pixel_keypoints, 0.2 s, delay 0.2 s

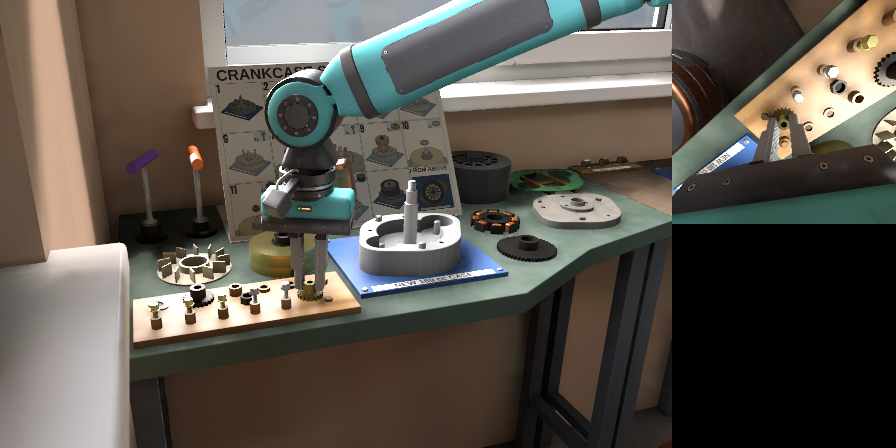R -34 72 811, 0 93 36, -99 -5 14, 16. Base. Camera 396, -1 -93 -36

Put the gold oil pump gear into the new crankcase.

R471439496481569497466569495 B500500500
